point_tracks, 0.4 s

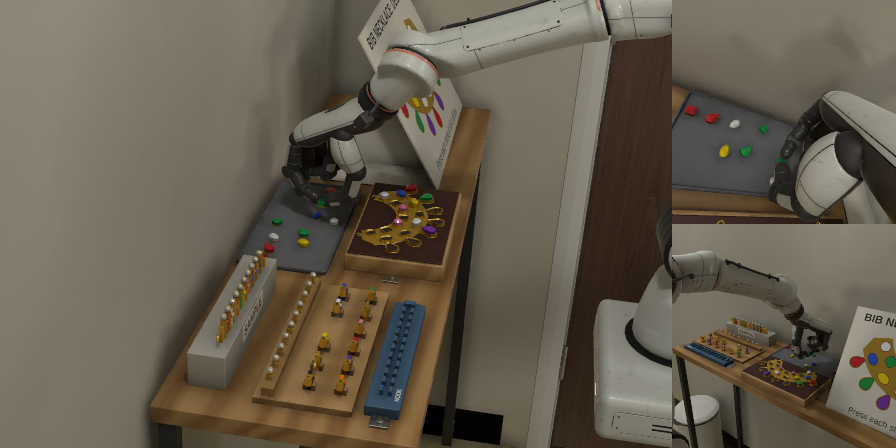R -22 -32 1789, -3 88 47, -86 -26 45, 0, tips 24 51 155, 26 80 157, 9 62 95, -14 59 84, -31 57 76. Base. Camera 1685, 4 -89 -46
0: (323.1, 133.7, 1.733)
1: (326.6, 204.6, 1.785)
2: (315.9, 201.4, 1.794)
3: (0.024, 0.051, 0.155)
4: (0.026, 0.080, 0.157)
5: (0.009, 0.062, 0.095)
6: (-0.014, 0.059, 0.084)
7: (-0.031, 0.057, 0.076)
base: (0.000, 0.000, 0.000)

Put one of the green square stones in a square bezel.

0: (348.2, 124.0, 1.735)
1: (351.9, 194.2, 1.789)
2: (339.6, 192.8, 1.792)
3: (0.025, 0.053, 0.153)
4: (0.026, 0.078, 0.155)
6: (-0.014, 0.059, 0.085)
7: (-0.030, 0.057, 0.077)
